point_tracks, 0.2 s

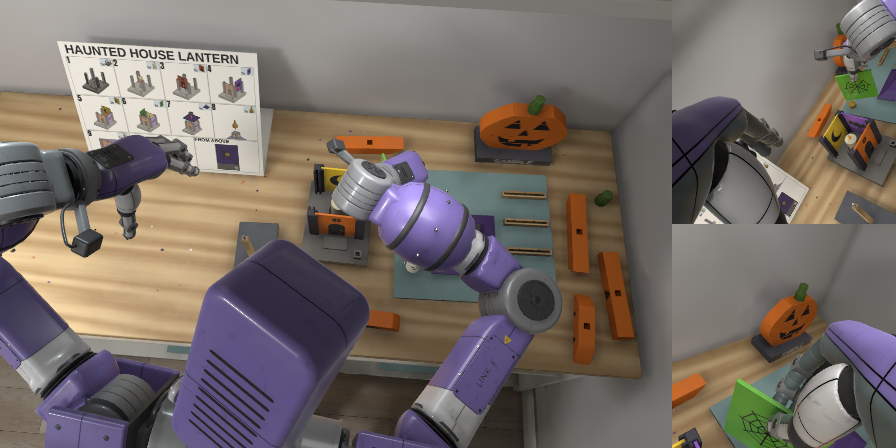R 103 -87 981, -11 12 99, 89 -44 15, 0, tips 16 40 124, 21 56 123, 4 54 121, -10 40 66. L -236 -34 709, 0 37 93, -59 75 -30, 96, tips 15 12 123, 21 -106 124, 4 -106 125, -13 -107 122. Base. Camera 1146, 0 -37 -93
0: (405.9, 161.3, 0.862)
1: (385.7, 178.5, 0.979)
2: (395.1, 174.0, 0.982)
3: (0.016, 0.040, 0.124)
4: (0.021, 0.056, 0.123)
5: (0.004, 0.054, 0.121)
6: (-0.010, 0.040, 0.066)
10: (126.7, 153.3, 0.598)
11: (128.3, 230.0, 0.692)
12: (188.3, 166.7, 0.727)
13: (0.015, 0.012, 0.123)
14: (0.021, -0.106, 0.124)
15: (0.004, -0.106, 0.125)
16: (-0.013, -0.107, 0.122)
base: (0.000, 0.000, 0.000)

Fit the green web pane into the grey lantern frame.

0: (371.7, 157.0, 0.864)
1: (356.9, 172.5, 0.983)
2: (367.1, 169.5, 0.985)
3: (0.017, 0.049, 0.121)
4: (0.021, 0.051, 0.121)
5: (0.005, 0.051, 0.120)
10: (126.1, 153.3, 0.598)
11: (128.0, 230.0, 0.692)
12: (188.0, 166.7, 0.727)
